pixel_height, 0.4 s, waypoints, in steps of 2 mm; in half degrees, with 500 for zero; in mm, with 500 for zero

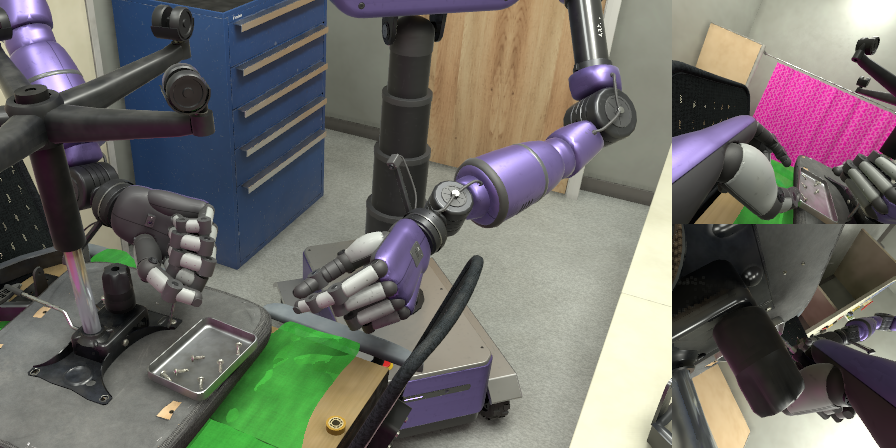R -226 705 968, 31 -14 -94, 89 39 24, 0, tips 61 114 178, 36 73 110, 10 73 111, -18 66 102, -39 65 96. L -29 773 1027, -89 41 -19, -12 19 98, 25, tips 26 -46 217, 36 -118 220, 3 -76 130, -18 -71 115, -37 -69 104. Camera 1605, 1 52 86, 100 -2 0

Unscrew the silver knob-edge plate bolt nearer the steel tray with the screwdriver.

R183282451495495496500t500501500i501499499m500499501r501501500l501501499 L308298415501500500501t500500500i499500500m499500501r500500500l500500500
